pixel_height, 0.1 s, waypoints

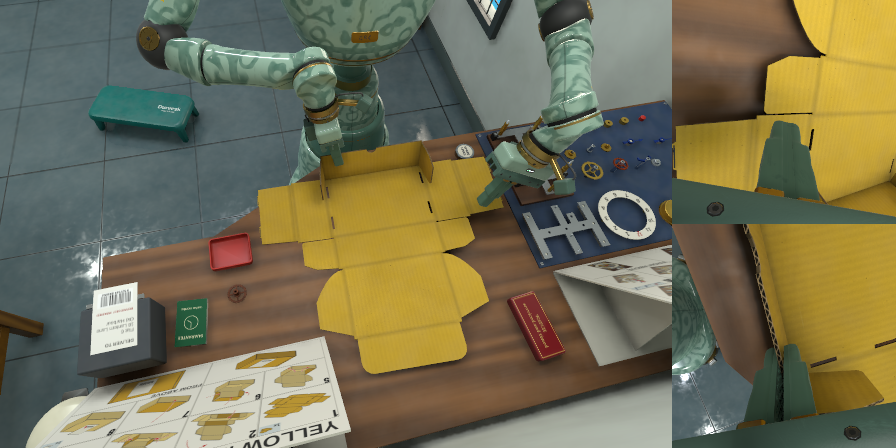R 20 695 500, 25 95 -20, 13 -23 -96, 3. L 315 658 379, -38 90 -23, -92 -40 -2, 0. Base. Camera 757, 2 90 44, 100 -2 0

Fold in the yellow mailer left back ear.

R334158063503500489497 L486226044499504497501 B500500500
